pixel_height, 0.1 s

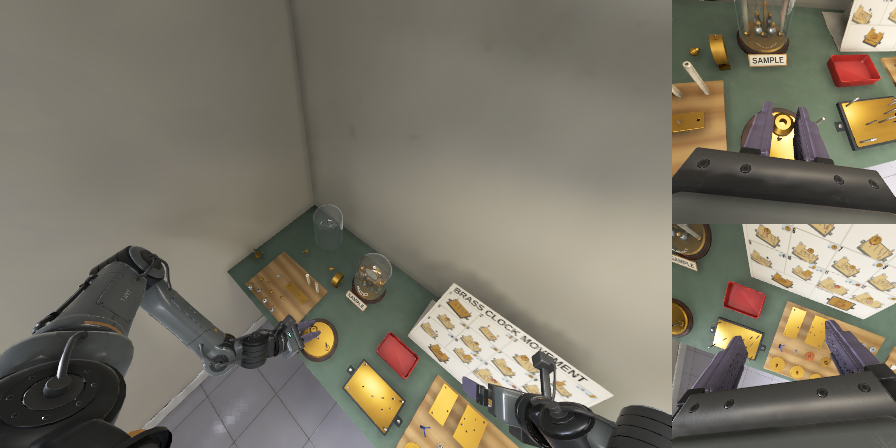R 342 619 -5, 6 97 25, 97 0 -22, 94. L -75 820 162, 70 61 37, 49 -2 -87, 27. Base. Camera 966, 0 81 59, 100 0 0

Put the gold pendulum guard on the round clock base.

R491391347500500500500 L315332110505509496473
